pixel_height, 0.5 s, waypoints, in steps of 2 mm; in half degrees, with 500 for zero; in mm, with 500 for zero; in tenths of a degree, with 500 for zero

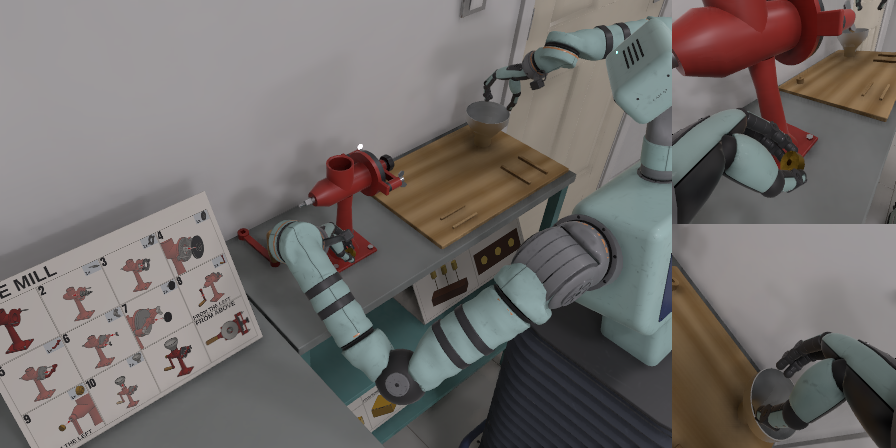R 395 778 1315, -6 100 8, -75 -9 66, 44, tips 12 11 104, 20 68 105, 5 67 105. L 29 878 898, 58 81 10, 18 -1 -98, 17, tips 14 -24 104, 20 -52 105, 5 -54 105. Base. Camera 1779, 0 67 75, 100 0 0

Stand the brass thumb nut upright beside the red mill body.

R498101501m500501500 L367257440503527534486t501487496i499508497m501505498 B500499500
